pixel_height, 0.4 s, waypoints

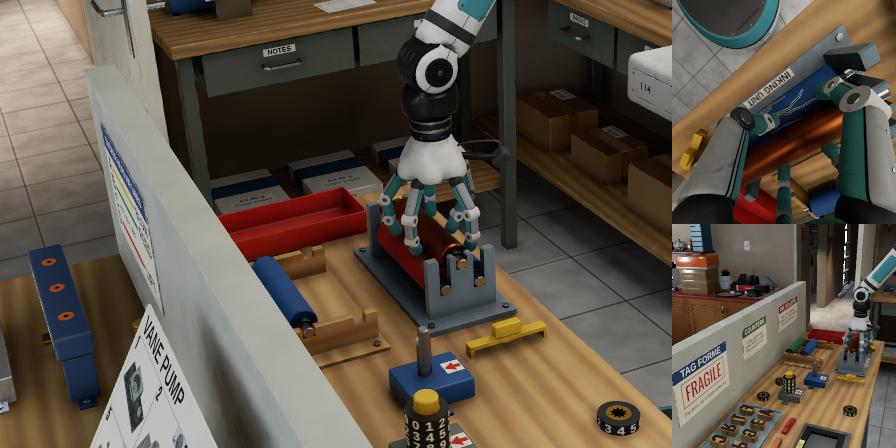R 85 755 1470, 0 100 0, -94 0 -35, 77, tips 0 -23 147, 64 -21 147, 34 47 147, -34 47 147, -64 -21 147. Base. Camera 844, -4 45 89, 100 8 0

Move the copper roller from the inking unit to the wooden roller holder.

R435227090500500500483t500501500i487504500m492489500r508489500l512503500 B500500500
